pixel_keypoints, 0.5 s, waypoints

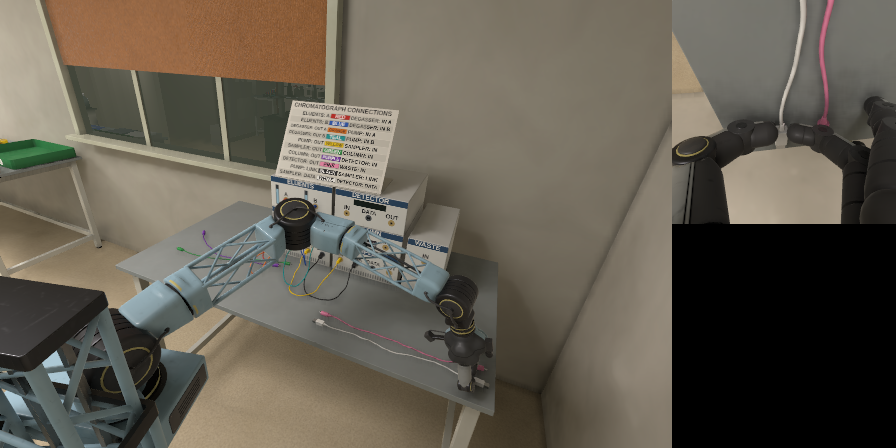R 369 415 903, 29 87 40, 47 -50 73, 8, tips 0 -19 158, 30 97 175, 0 13 161, -30 95 176. Base. Camera 774, 4 -89 -45

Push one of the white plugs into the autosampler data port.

R628679504632736497635718507t500496500i500519488m500507500r500523486 B500500500
